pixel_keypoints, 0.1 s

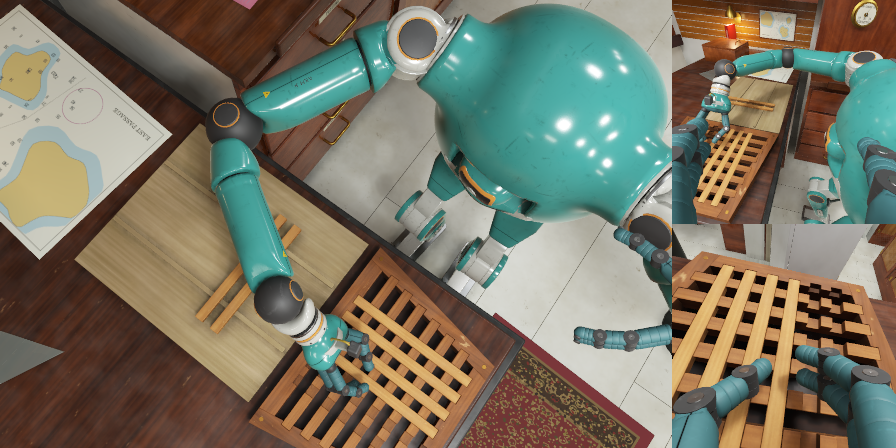R 45 259 951, 56 62 55, -45 78 -43, 20, tips 0 -19 146, 12 18 147, -12 18 146. L 352 80 719, -82 -30 49, 46 -85 24, 126, tips 0 75 145, 12 -74 147, -12 -74 147. Base. Camera 1836, 0 -30 -95

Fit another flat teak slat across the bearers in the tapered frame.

R476641505518690502505718503t500500500i500500500m500500500 L865644500 B500500500
